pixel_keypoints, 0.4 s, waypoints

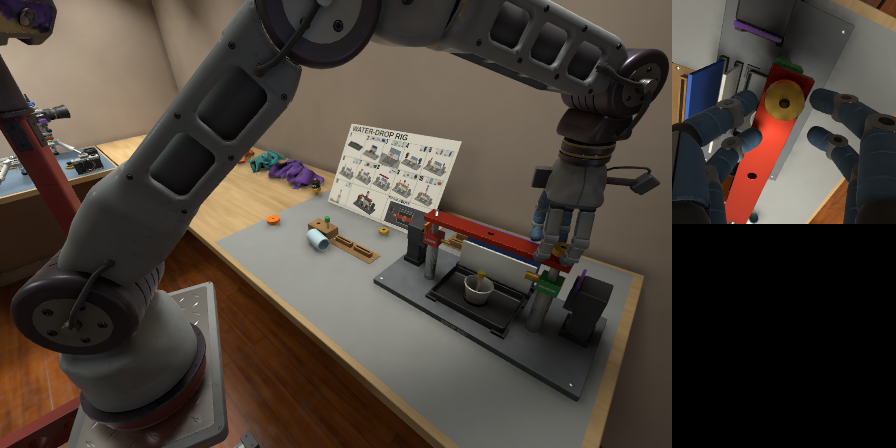R 363 36 513, 7 85 52, -40 50 -77, 42, tips 18 -29 147, 18 29 146, -18 29 147, -18 -28 146. Base. Camera 1291, -6 -85 -52

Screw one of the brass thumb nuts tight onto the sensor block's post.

R744439468701528467738552476t500500500i500500500m500500500r500500500 B500500500
